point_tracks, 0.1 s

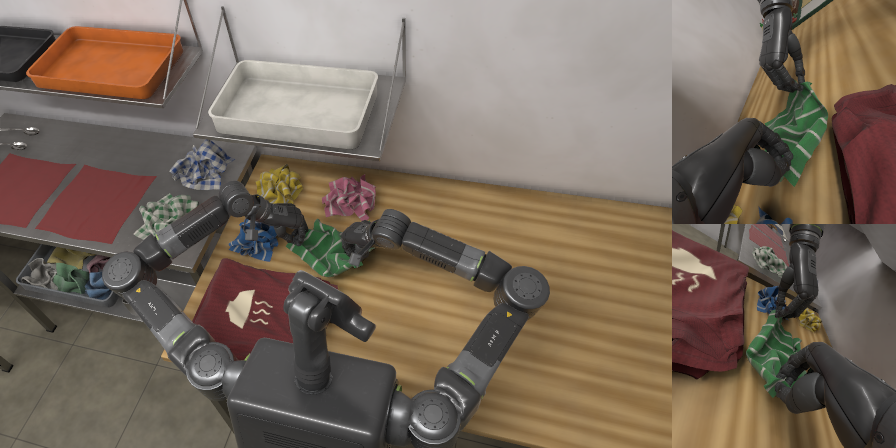R 56 85 1462, 8 61 79, -71 -52 48, 0, tips 17 45 121, 21 59 125, 4 57 125, -12 53 122, -28 55 109. L -110 46 1516, 13 62 77, -97 25 -4, 0, tips 15 -49 121, 21 -55 126, 5 -51 124, -12 -50 122, -28 -51 110. Base. Camera 1293, -10 -62 -78
0: (354.0, 228.0, 1.367)
1: (359.6, 258.5, 1.457)
2: (353.9, 254.2, 1.467)
3: (0.017, 0.045, 0.121)
4: (0.021, 0.059, 0.125)
5: (0.004, 0.057, 0.125)
6: (-0.012, 0.053, 0.122)
7: (-0.028, 0.055, 0.109)
10: (284.6, 211.5, 1.423)
11: (290.0, 241.3, 1.515)
12: (297.3, 239.4, 1.516)
13: (0.015, -0.049, 0.121)
14: (0.021, -0.055, 0.126)
15: (0.005, -0.051, 0.124)
16: (-0.012, -0.050, 0.122)
17: (-0.028, -0.051, 0.110)
base: (0.000, 0.000, 0.000)

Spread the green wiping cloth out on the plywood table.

0: (358.6, 218.6, 1.341)
1: (364.0, 250.3, 1.431)
2: (358.2, 245.9, 1.440)
3: (0.017, 0.056, 0.116)
4: (0.020, 0.048, 0.121)
5: (0.004, 0.051, 0.122)
6: (-0.012, 0.054, 0.122)
7: (-0.027, 0.055, 0.109)
10: (284.5, 202.2, 1.396)
11: (289.8, 233.1, 1.489)
12: (297.3, 231.1, 1.490)
13: (0.017, -0.060, 0.116)
14: (0.020, -0.044, 0.121)
15: (0.004, -0.050, 0.123)
16: (-0.012, -0.049, 0.122)
